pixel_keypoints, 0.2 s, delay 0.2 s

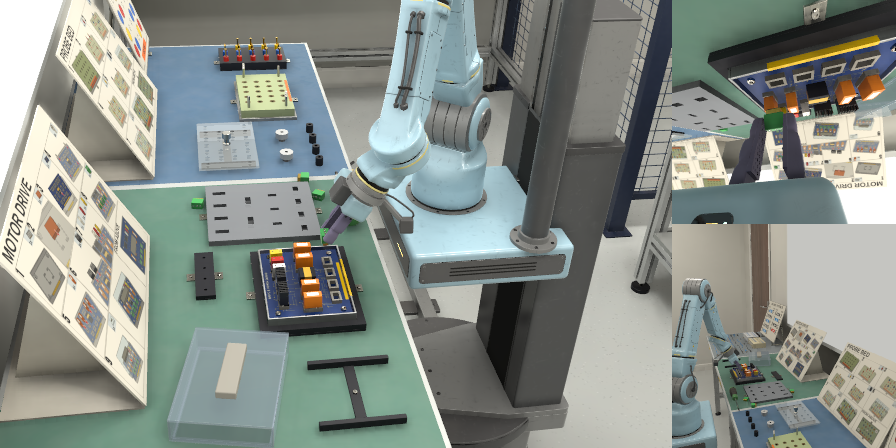R -8 17 1391, -56 73 39, 14 54 -83, 20. Base. Camera 852, 4 -84 -54

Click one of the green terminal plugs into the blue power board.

R541454509495529500498539512
